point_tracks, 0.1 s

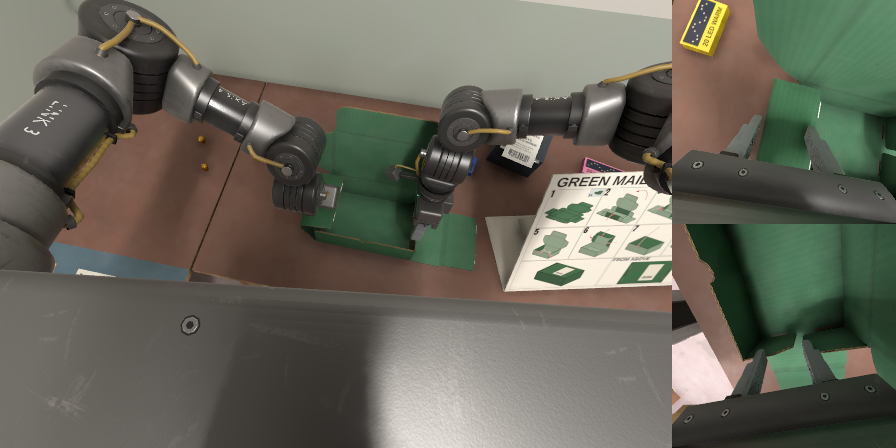R 185 2 727, -4 55 84, 21 -81 54, 49. L -40 -67 740, 11 -6 99, 98 19 -9, 61. Base. Camera 743, 0 -41 -91
0: (431.5, 190.7, 0.627)
1: (415.1, 236.6, 0.709)
2: (417.4, 211.7, 0.746)
10: (307.8, 191.9, 0.621)
11: (334.6, 197.2, 0.737)
12: (300.8, 190.9, 0.744)
base: (0.000, 0.000, 0.000)

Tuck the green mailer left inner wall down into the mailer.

0: (431.1, 192.6, 0.635)
1: (414.9, 238.0, 0.717)
2: (417.2, 212.6, 0.755)
10: (308.5, 190.9, 0.624)
11: (335.1, 196.5, 0.740)
12: (301.4, 190.2, 0.747)
